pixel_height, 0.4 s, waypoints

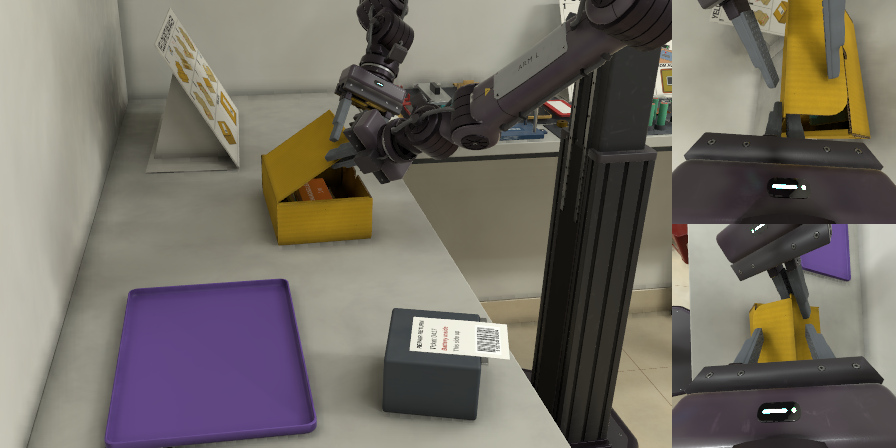R 32 442 1303, -31 76 -57, -86 -48 -16, 60. L 2 454 1257, -70 41 59, 56 82 9, 6. Base. Camera 594, 0 42 91, 100 0 0

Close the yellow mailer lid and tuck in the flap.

R337150138504500481500 L334158140501499501494 B500500500
